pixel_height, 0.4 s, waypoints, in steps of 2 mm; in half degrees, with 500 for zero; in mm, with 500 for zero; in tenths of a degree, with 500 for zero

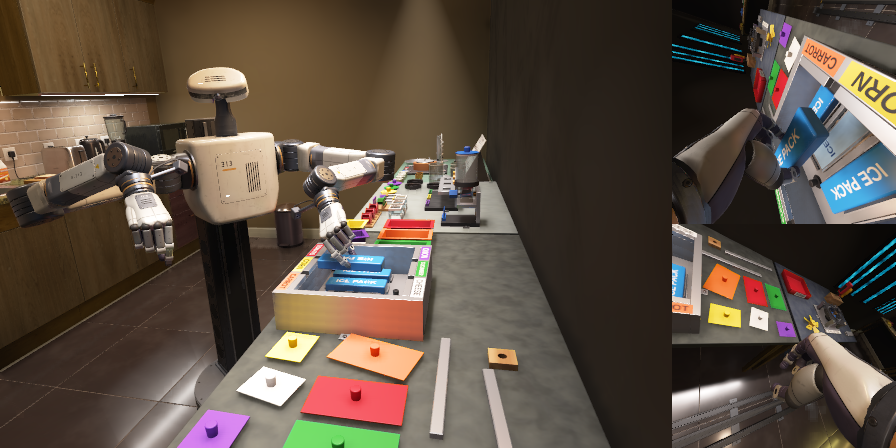R -375 290 845, 0 100 0, 59 0 -81, 13, tips 15 27 124, 15 67 125, 6 44 74, -10 40 66, -21 39 59. L 9 375 998, 54 82 -16, 27 0 96, 29, tips 16 -16 124, 16 -75 126, 6 -45 63, -10 -42 56, -22 -42 51. Base. Camera 1282, -2 27 96, 100 6 0

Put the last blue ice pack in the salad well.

R165256496500500500499t500500500i499501500m500499499r500499500l500500500 L347285419500499500485t501478495i502523494m500500500r501501500l501501501 B500500500
